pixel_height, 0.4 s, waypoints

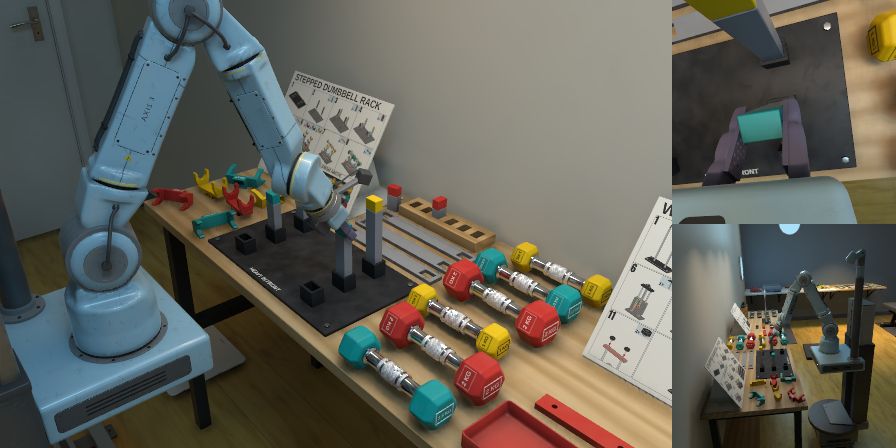R 12 606 1092, 47 81 36, 61 0 -80, 29. Base. Camera 745, -1 47 88, 100 2 0

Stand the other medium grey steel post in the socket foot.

R348238126500500500471
